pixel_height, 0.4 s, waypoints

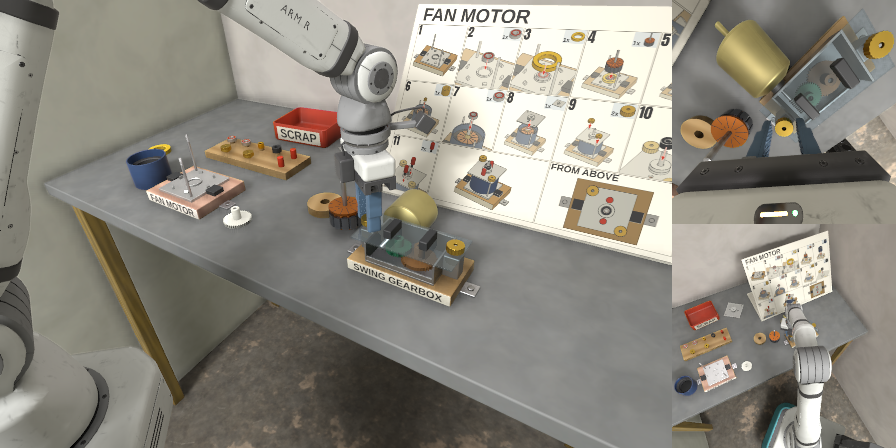R 23 383 577, 0 100 -1, 28 -1 -96, 34. Base. Camera 461, -4 56 83, 100 8 0

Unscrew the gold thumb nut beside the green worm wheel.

R368216078500605499500 B500500500
